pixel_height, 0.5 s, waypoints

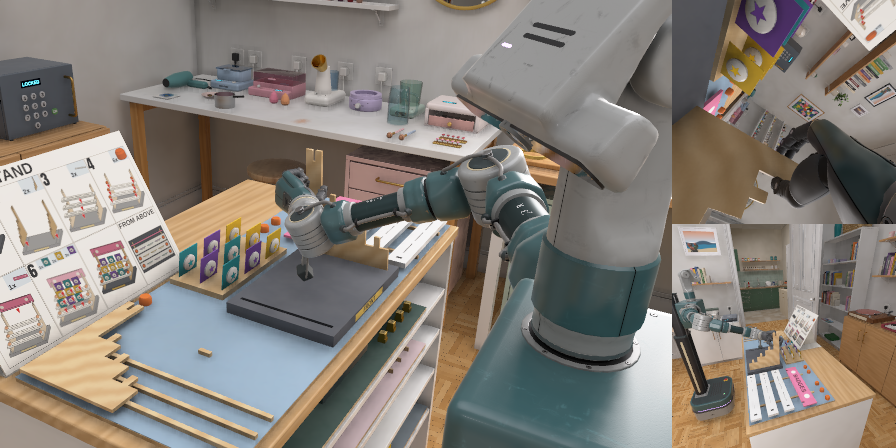R -26 453 1203, 46 -1 89, -88 -6 46, 29, tips 13 27 124, 24 70 125, 7 71 125, -10 43 56, -22 42 51. Base. Camera 624, 2 40 92, 100 -4 0

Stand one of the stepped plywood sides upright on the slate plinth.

R314190166501500500486t505534486i498483495m499482493r500499500l501499501 B500500500
